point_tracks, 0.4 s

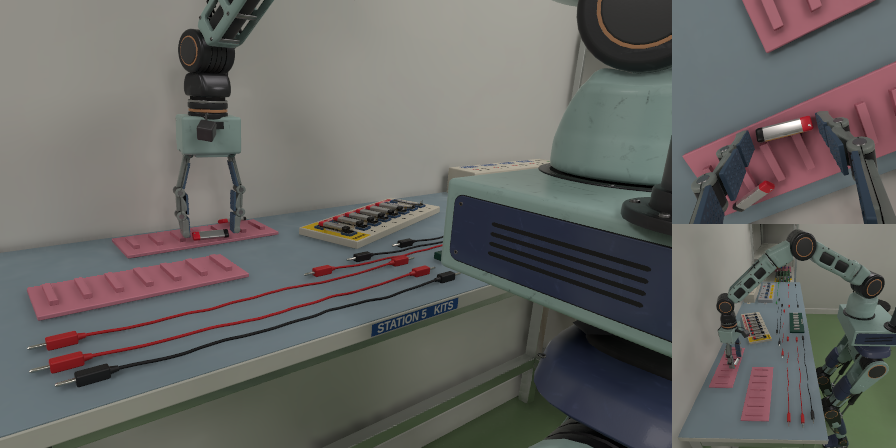R -217 -2 887, -4 96 27, -89 8 -44, 73. Base. Camera 284, 4 -96 -27
0: (208.0, 152.4, 0.855)
1: (235.7, 219.7, 0.907)
2: (182.1, 224.1, 0.866)
base: (0.000, 0.000, 0.000)

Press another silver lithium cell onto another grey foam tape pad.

0: (208.0, 152.4, 0.855)
1: (231.6, 220.0, 0.904)
2: (186.7, 223.7, 0.870)
